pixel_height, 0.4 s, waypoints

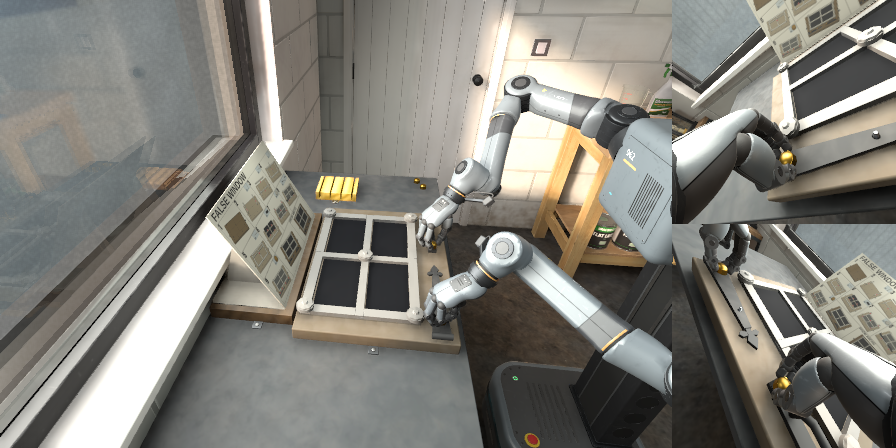R 278 690 894, 0 100 0, -91 0 -42, 16, tips 17 31 123, 25 62 124, 6 64 125, -13 40 64. L 240 691 615, -1 100 -1, 99 1 17, 16, tips 17 -31 123, 25 -65 124, 6 -62 124, -13 -41 63. Base. Camera 718, -1 57 82, 100 1 0

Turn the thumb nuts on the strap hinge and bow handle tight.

R432242028500595501484t503529489i499486495m500482492r500500495 L441316027500595500485t502478492i499511496m500509496r500500496 B500500500
